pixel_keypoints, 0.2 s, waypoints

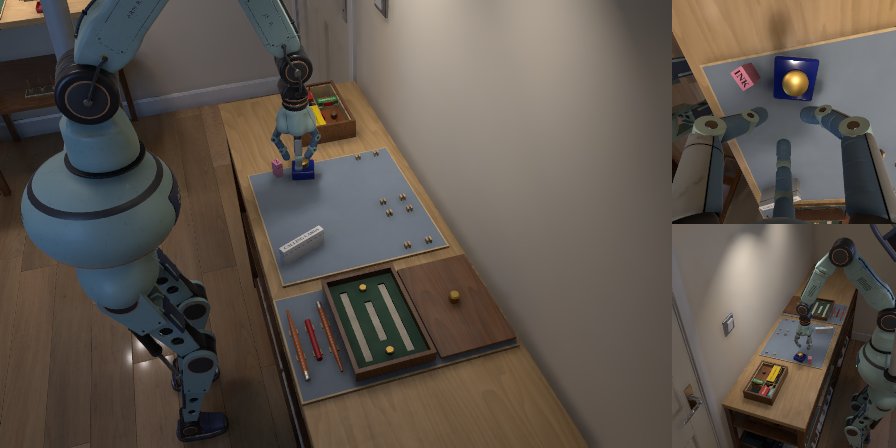R -93 -159 1463, -1 73 68, 92 27 -28, 41, tips 0 -29 146, 25 15 147, -25 14 147. Base. Camera 952, -3 -74 -67

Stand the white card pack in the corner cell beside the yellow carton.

R460356471451415474473426471t500500500i500500500m500500500 B500500500
